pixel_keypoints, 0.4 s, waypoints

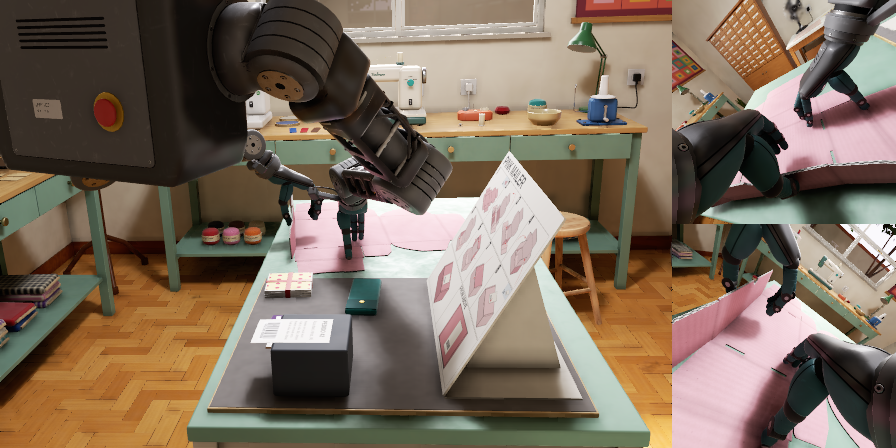R 29 49 1570, 4 94 34, 5 -34 94, 96, tips 12 -13 123, 21 100 126, 3 103 124, -13 105 122. L -81 -16 1632, 12 94 33, -92 23 -32, 47, tips 14 -15 124, 21 -77 125, 4 -77 125, -13 -78 122. Base. Camera 1362, -3 -95 -31

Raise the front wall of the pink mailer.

R509470500510558497511532498t503503502i500504499m501501501r500500500 L480426503474501503497494502t500498499i500499500m500501500r500500500 B500500500
